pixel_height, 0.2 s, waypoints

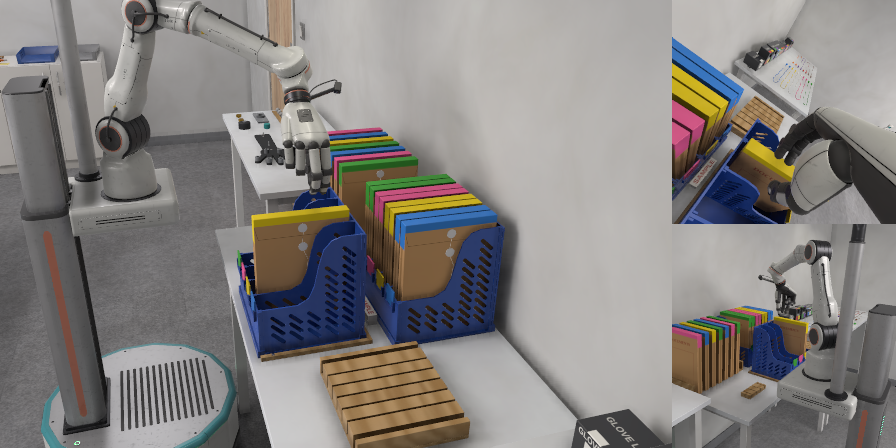R -49 577 1482, 1 100 -1, 26 -1 -96, 36, tips 21 38 177, 34 95 178, 9 95 178, -14 57 94, -30 55 85. Base. Camera 958, 0 42 91, 100 0 0

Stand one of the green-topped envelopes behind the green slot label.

R326174385500500501501t500500500m500499500r500500500l500500500 B500500500
